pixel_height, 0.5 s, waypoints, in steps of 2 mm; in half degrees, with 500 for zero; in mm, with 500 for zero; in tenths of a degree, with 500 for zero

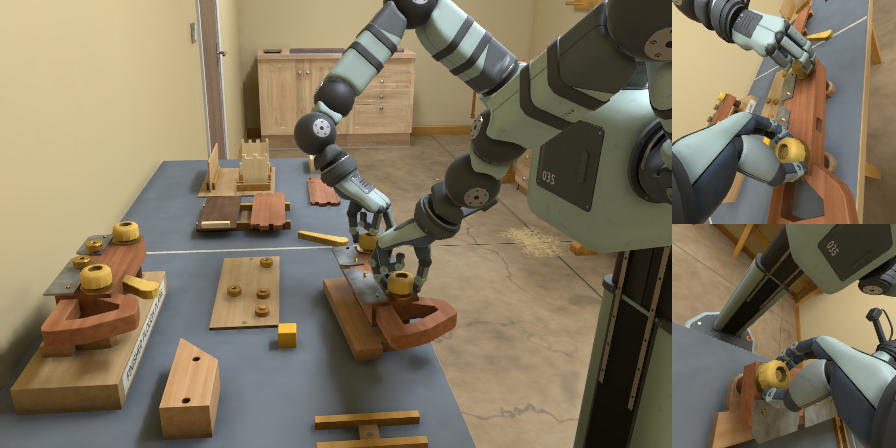R 59 390 909, -1 100 1, 92 1 -40, 31, tips 11 17 104, 21 61 105, 5 60 104, -9 35 48. L 98 393 757, 0 100 0, 85 0 -53, 31, tips 15 -17 104, 20 -60 105, 5 -62 105, -8 -35 48. Base. Camera 1357, 0 37 93, 100 0 0

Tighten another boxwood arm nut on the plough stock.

R369238483500637501485t505531489i498484495m500487495r500501498 L400283480501583500486t500468488i498517495m500516494r500499499 B500500500
